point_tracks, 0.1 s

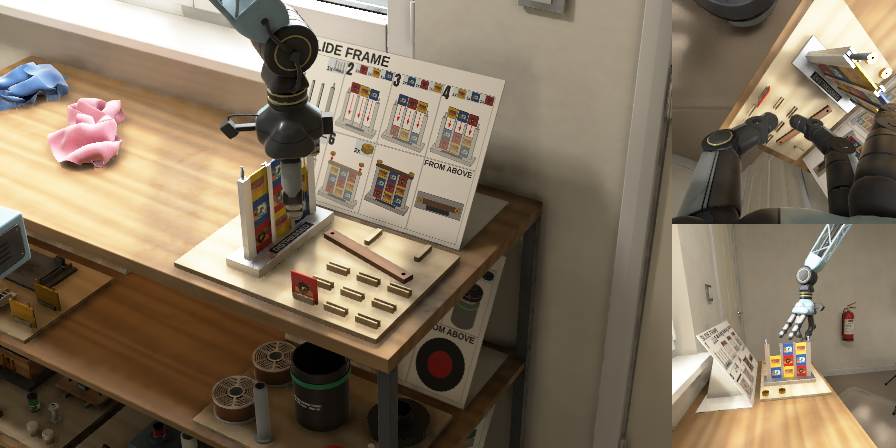R -65 -40 1752, 3 79 61, -2 -61 79, 15, tips 0 -20 176, 30 122 159, 0 18 178, -30 123 159. Camera 1075, -3 -85 -53
0: (289.2, 132.8, 1.680)
1: (293.6, 204.0, 1.739)
2: (293.8, 190.9, 1.766)
3: (0.000, -0.020, 0.176)
4: (0.030, 0.122, 0.159)
5: (0.000, 0.018, 0.178)
6: (-0.030, 0.123, 0.159)

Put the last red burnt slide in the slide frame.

0: (291.7, 160.1, 1.678)
1: (294.8, 230.9, 1.736)
2: (301.3, 217.6, 1.763)
3: (0.000, -0.021, 0.175)
4: (0.030, 0.126, 0.155)
6: (-0.030, 0.126, 0.156)
